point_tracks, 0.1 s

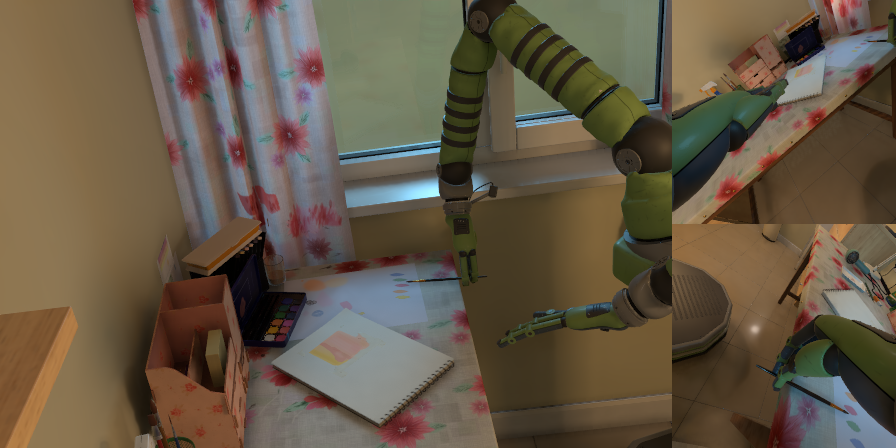R 308 120 1975, 15 81 57, -8 59 -81, 2, tips 14 33 146, 23 50 143, 6 50 144. L 420 248 1495, -6 83 55, 96 20 -19, 31, tips 63 -122 85, 27 -162 112, 4 -174 118. Camera 1125, -14 -86 -49
0: (465.0, 233.3, 1.906)
1: (467.9, 271.7, 1.984)
2: (468.3, 277.6, 1.966)
3: (0.014, 0.033, 0.146)
4: (0.023, 0.050, 0.143)
5: (0.006, 0.050, 0.144)
10: (590.5, 311.1, 1.429)
11: (589.7, 367.7, 1.490)
12: (560.1, 361.0, 1.500)
13: (0.063, -0.122, 0.085)
14: (0.027, -0.162, 0.112)
15: (0.004, -0.174, 0.118)

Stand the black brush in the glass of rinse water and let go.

0: (460.3, 221.9, 1.888)
1: (461.9, 260.3, 1.968)
2: (462.2, 266.0, 1.953)
3: (0.015, 0.047, 0.145)
4: (0.022, 0.042, 0.141)
5: (0.006, 0.044, 0.141)
10: (590.5, 311.1, 1.429)
11: (589.8, 367.8, 1.490)
12: (560.0, 361.0, 1.500)
13: (0.062, -0.122, 0.085)
